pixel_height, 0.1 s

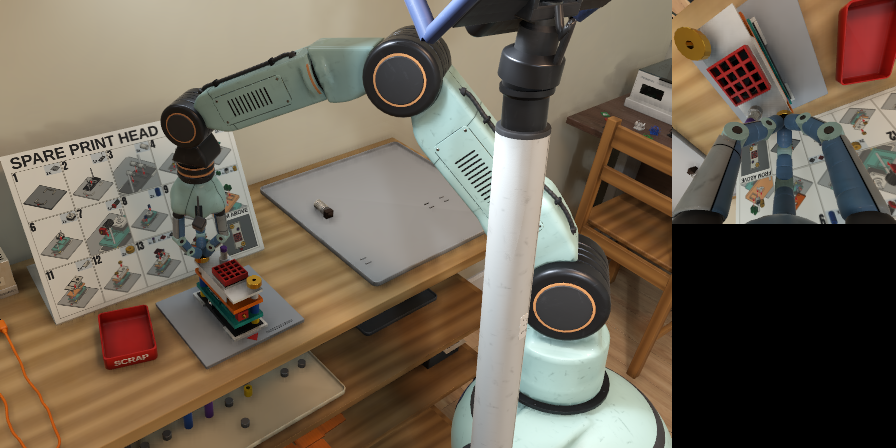R -195 701 909, 0 100 0, -95 0 32, 2, tips 0 -9 146, 9 4 146, -7 5 146. Base. Camera 826, 3 57 82, 100 -6 0

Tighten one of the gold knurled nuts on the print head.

R201250118500556500502t500498501i499501501m497499501 B500500500
